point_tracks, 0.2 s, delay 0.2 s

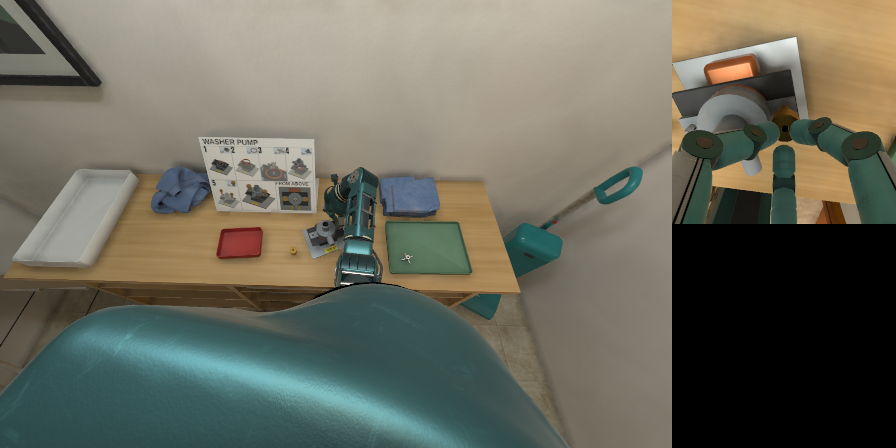R 10 -18 889, 1 51 86, 94 30 -18, 12, tips 0 -13 152, 13 7 153, -13 7 154. Base. Camera 885, 0 -50 -87
0: (337.9, 198.2, 0.786)
1: (333.7, 216.8, 0.892)
2: (342.0, 219.4, 0.887)
3: (0.000, -0.013, 0.152)
4: (0.013, 0.007, 0.153)
5: (-0.013, 0.007, 0.154)
base: (0.000, 0.000, 0.000)

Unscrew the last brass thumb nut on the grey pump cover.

0: (337.7, 198.2, 0.787)
1: (336.1, 214.7, 0.898)
2: (338.7, 221.7, 0.883)
4: (0.012, 0.006, 0.152)
5: (-0.012, 0.007, 0.152)
base: (0.000, 0.000, -0.001)
